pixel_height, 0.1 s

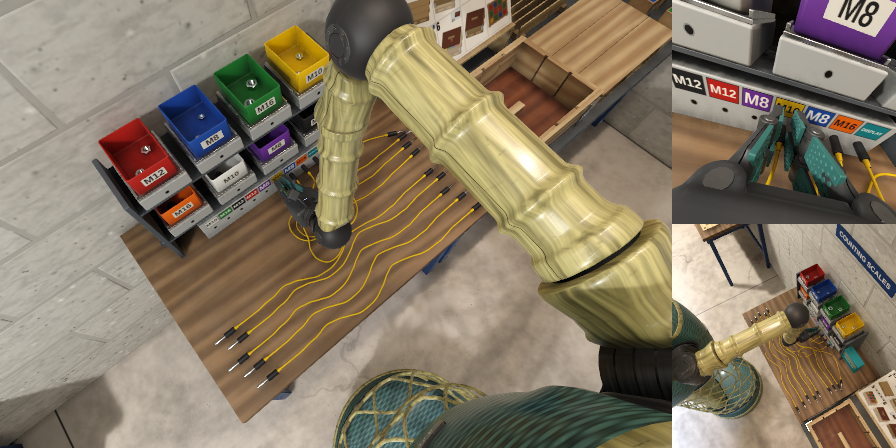R -154 925 518, -58 38 72, 78 0 62, 12. Camera 984, -2 92 40, 100 2 0

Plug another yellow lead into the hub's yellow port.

R281182059503500503488
